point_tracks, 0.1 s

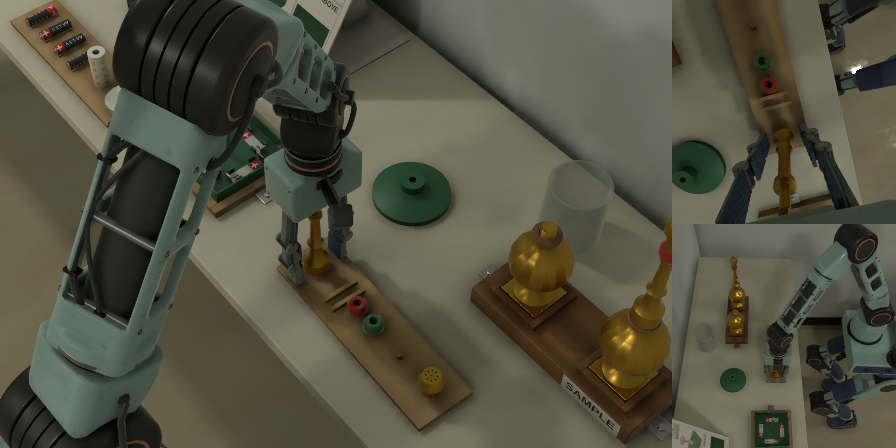R -25 37 1309, 0 62 78, -80 47 -37, 52. Base. Camera 1087, 0 -61 -79
0: (313.2, 190.2, 1.215)
1: (338.5, 239.0, 1.322)
2: (290.9, 267.5, 1.296)
base: (0.000, 0.000, 0.000)

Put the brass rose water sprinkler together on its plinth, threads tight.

0: (313.1, 190.2, 1.215)
1: (325.5, 246.8, 1.315)
2: (304.2, 259.5, 1.303)
